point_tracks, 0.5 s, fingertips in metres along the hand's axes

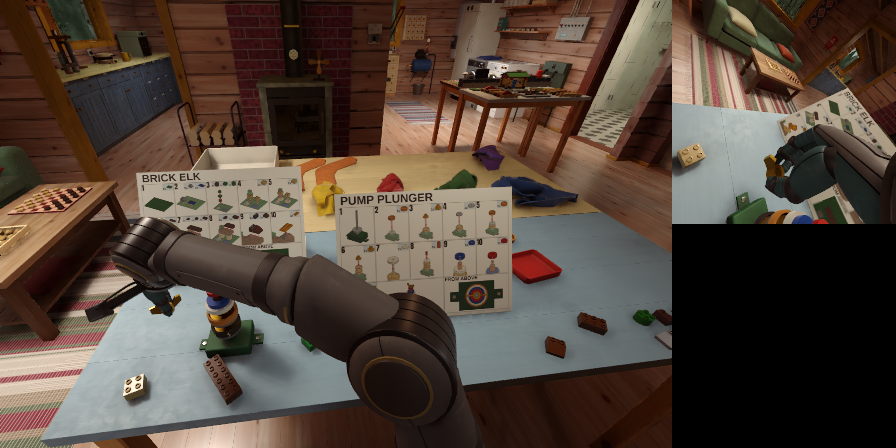R -303 146 521, 0 83 56, -65 -43 63, 13, tips 13 25 104, 20 50 105, 5 52 105. Base. Head -5 34. Camera 1357, 0 -83 -56
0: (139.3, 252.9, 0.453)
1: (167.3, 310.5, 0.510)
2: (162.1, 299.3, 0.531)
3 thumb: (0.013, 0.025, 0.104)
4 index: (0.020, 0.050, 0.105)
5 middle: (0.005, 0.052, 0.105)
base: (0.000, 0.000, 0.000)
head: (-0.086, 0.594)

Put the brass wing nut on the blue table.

0: (146.2, 313.0, 0.512)
1: (170.0, 356.1, 0.573)
2: (166.6, 349.2, 0.585)
3 thumb: (0.014, 0.035, 0.102)
4 index: (0.019, 0.045, 0.104)
5 middle: (0.005, 0.047, 0.103)
head: (-0.084, 0.593)
